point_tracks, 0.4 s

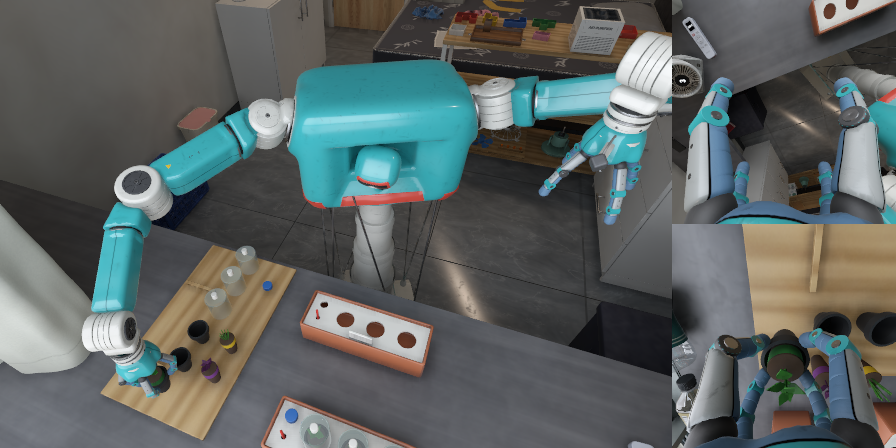R -403 339 869, 3 68 73, 91 -32 26, 48, tips 0 -29 123, 31 0 123, 0 33 123, -31 0 123. L 430 -63 670, 4 68 73, -100 7 -1, 126, tips 0 73 123, 73 0 123, 0 -73 123, -73 0 123. Base. Camera 967, -4 -68 -73
0: (130.9, 352.3, 0.781)
1: (137.2, 382.6, 0.860)
2: (169.0, 369.7, 0.878)
3: (0.000, -0.029, 0.123)
4: (0.031, 0.000, 0.123)
5: (0.000, 0.033, 0.123)
6: (-0.031, 0.000, 0.123)
10: (621.2, 125.7, 0.582)
11: (544.1, 189.1, 0.669)
12: (628.8, 183.0, 0.671)
13: (0.000, 0.073, 0.123)
14: (0.073, 0.000, 0.123)
15: (0.000, -0.073, 0.123)
16: (-0.073, 0.000, 0.123)
base: (0.000, 0.000, 0.000)

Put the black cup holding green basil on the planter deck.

0: (160.9, 327.3, 0.760)
1: (168.8, 359.7, 0.840)
2: (193.5, 348.4, 0.855)
3: (0.000, -0.023, 0.121)
4: (0.022, 0.000, 0.121)
5: (0.000, 0.024, 0.121)
6: (-0.022, 0.000, 0.120)
10: (621.1, 125.5, 0.582)
11: (544.1, 188.9, 0.670)
12: (628.8, 182.9, 0.671)
